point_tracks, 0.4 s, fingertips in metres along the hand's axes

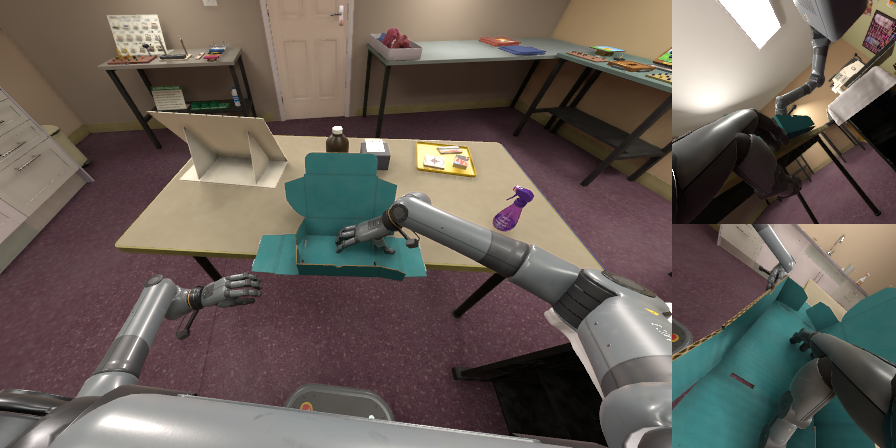R 91 87 711, -1 66 75, -100 -8 5, 96, tips 17 -37 106, 32 130 107, 6 131 107, -21 131 104. L -247 215 670, 83 21 51, -51 63 58, 49, tips 17 -15 124, 27 -80 125, 6 -80 125, -16 -81 121. Base. Head 6 49. Camera 1310, 0 -66 -75
0: (368.5, 225.9, 0.621)
1: (382.0, 252.1, 0.708)
2: (345.4, 248.9, 0.714)
3 thumb: (0.017, -0.037, 0.106)
4 index: (0.032, 0.130, 0.107)
5 middle: (0.006, 0.131, 0.107)
6 ring: (-0.021, 0.131, 0.104)
10: (207.1, 292.9, 0.609)
11: (248.9, 299.8, 0.690)
12: (255.8, 289.6, 0.650)
13 thumb: (0.017, -0.015, 0.124)
14 index: (0.027, -0.080, 0.125)
15 middle: (0.006, -0.080, 0.125)
16 ring: (-0.016, -0.081, 0.121)
base: (0.000, 0.000, 0.000)
head: (0.097, 0.850)

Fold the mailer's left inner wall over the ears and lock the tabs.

0: (367.7, 229.3, 0.632)
1: (382.5, 255.0, 0.716)
2: (346.2, 252.7, 0.725)
3 thumb: (0.017, -0.035, 0.108)
4 index: (0.032, 0.129, 0.107)
5 middle: (0.006, 0.121, 0.113)
6 ring: (-0.020, 0.130, 0.104)
10: (214.5, 282.6, 0.646)
11: (256.1, 287.4, 0.719)
12: (259.7, 277.3, 0.679)
13 thumb: (0.017, -0.016, 0.124)
14 index: (0.026, -0.077, 0.125)
15 middle: (0.006, -0.078, 0.125)
16 ring: (-0.016, -0.079, 0.121)
head: (0.095, 0.849)
